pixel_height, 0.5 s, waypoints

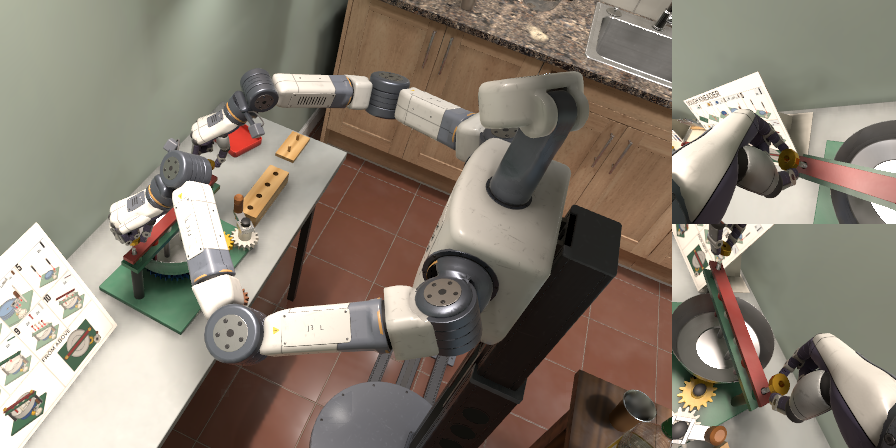R -125 999 1043, 0 100 0, -97 0 -24, 12, tips 15 28 124, 15 65 125, 7 45 63, -10 42 56, -22 42 51. L -243 1000 800, 0 100 0, 97 0 24, 12, tips 15 -29 124, 15 -66 125, 6 -45 63, -10 -43 56, -22 -42 50. Base. Camera 1227, 13 74 66, 99 -17 0

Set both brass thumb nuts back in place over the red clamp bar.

R207169206500500500488t501514496i502486496m500499501r500500500l500500500 L133243205500500500488t501485496i502514496m500501501r500500500l501501500 B500500500
